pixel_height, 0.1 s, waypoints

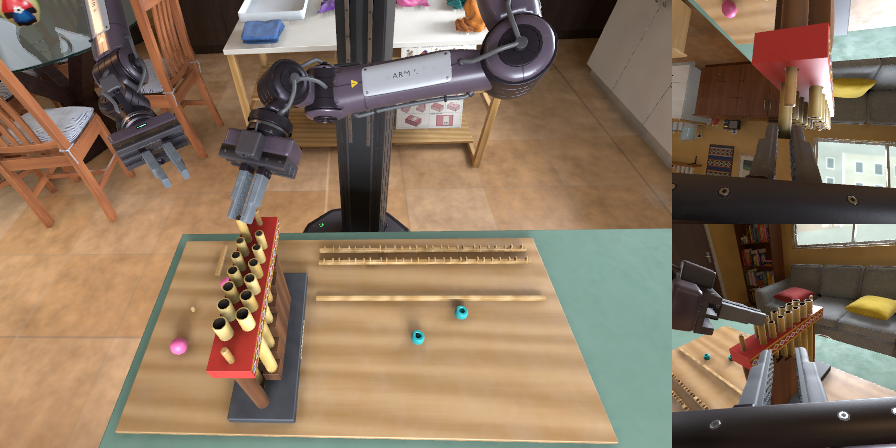R -284 374 439, 61 17 -78, -79 0 -62, 20. L -160 385 358, -30 51 -81, 93 -1 -36, 11. Base. Camera 662, -4 76 65, 100 5 0

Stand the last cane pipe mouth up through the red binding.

R173174288 L245223254500500500489 B500500500
